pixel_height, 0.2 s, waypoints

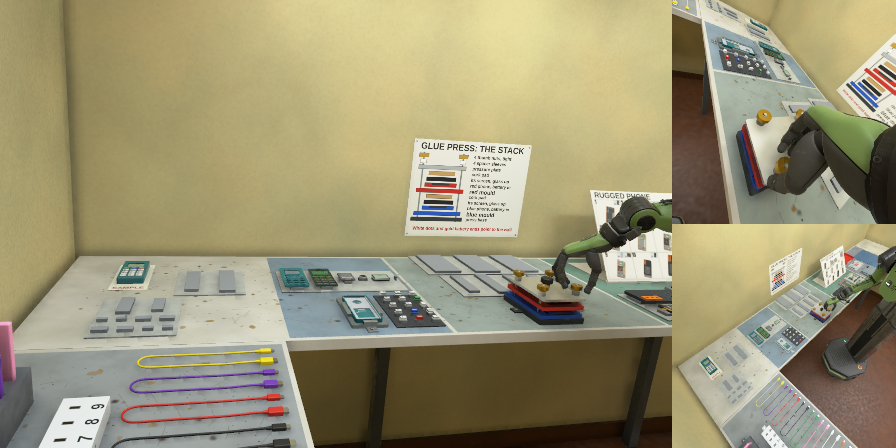R 609 388 1170, -3 100 -3, -84 -1 54, 37, tips 16 13 124, 20 62 125, 1 67 125, -13 62 122. Base. Camera 478, 2 23 97, 100 -7 0

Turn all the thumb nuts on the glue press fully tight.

R572284090496506503515t499499501i500516501m502511501r499514500 B500500500
